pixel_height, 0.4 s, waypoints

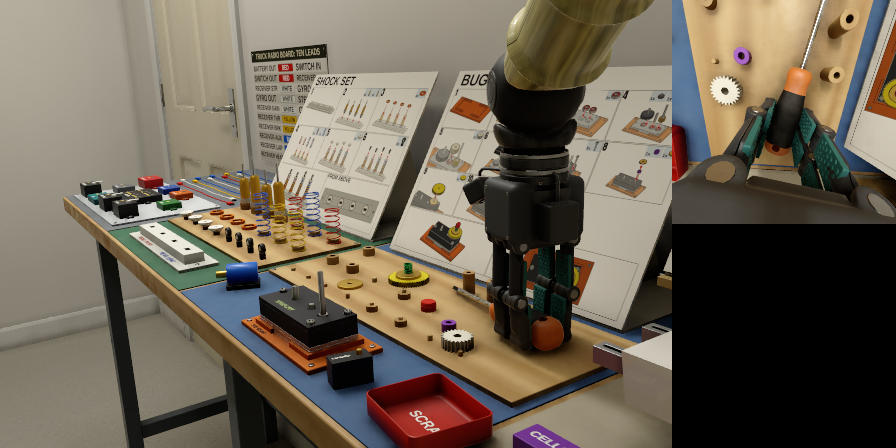R 181 269 642, 0 100 0, 95 0 31, 32. Camera 291, -1 24 97, 100 6 0

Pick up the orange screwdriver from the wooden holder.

R536286057499490486483
